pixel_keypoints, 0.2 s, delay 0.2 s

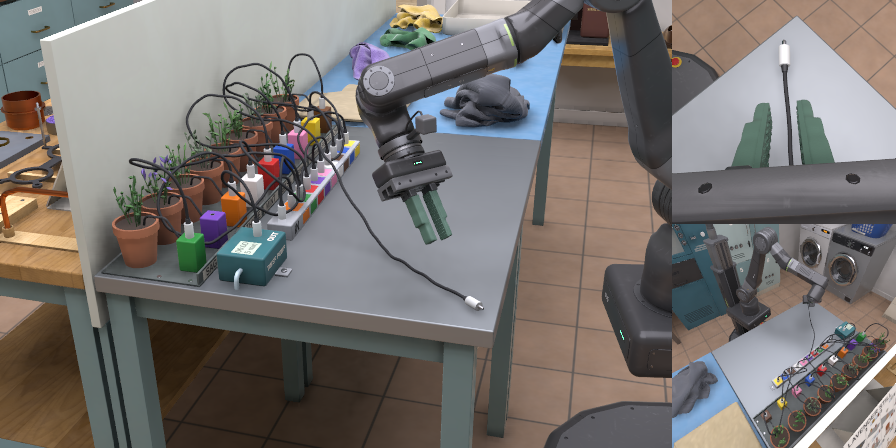R 151 14 1245, 36 92 -18, -82 22 -52, 20. Base. Camera 640, -3 -90 -43

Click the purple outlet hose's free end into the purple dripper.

R582459496627556482606567484
